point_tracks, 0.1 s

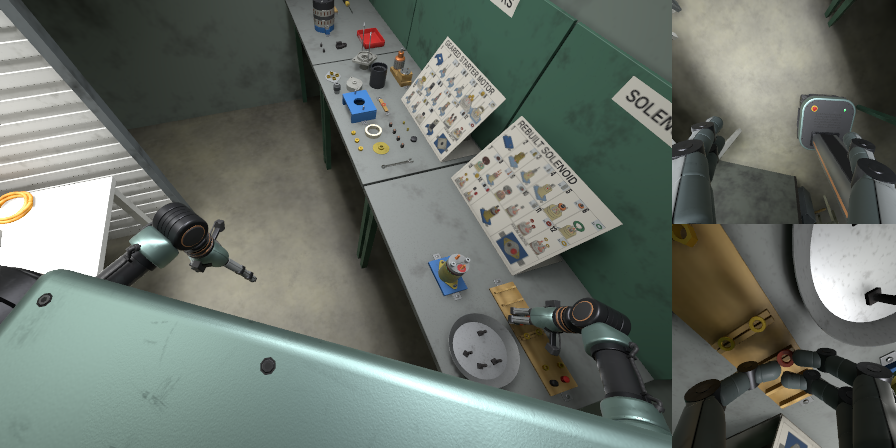R 532 274 797, -6 32 95, -97 -23 1, 4, tips 0 -12 129, 12 16 130, -12 4 129. L -288 122 717, 0 50 87, 97 21 -12, 126, tips 0 75 145, 12 -74 147, -12 -74 147. Base. Camera 1660, 0 -50 -86
0: (553.4, 318.5, 0.683)
1: (523.9, 319.3, 0.796)
2: (515.5, 317.3, 0.797)
3: (0.000, -0.012, 0.129)
4: (0.012, 0.016, 0.130)
5: (-0.012, 0.004, 0.129)
10: (205.1, 250.8, 0.613)
11: (250.1, 276.7, 0.708)
12: (198.2, 263.5, 0.726)
13: (0.000, 0.075, 0.145)
14: (0.012, -0.074, 0.147)
15: (-0.012, -0.074, 0.147)
base: (0.000, 0.000, 0.000)

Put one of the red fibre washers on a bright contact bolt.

0: (551.3, 311.1, 0.685)
1: (524.3, 318.6, 0.792)
2: (516.6, 316.8, 0.793)
3: (0.000, -0.010, 0.129)
4: (0.012, 0.014, 0.129)
10: (205.1, 250.9, 0.613)
11: (250.2, 276.8, 0.708)
12: (198.2, 263.6, 0.726)
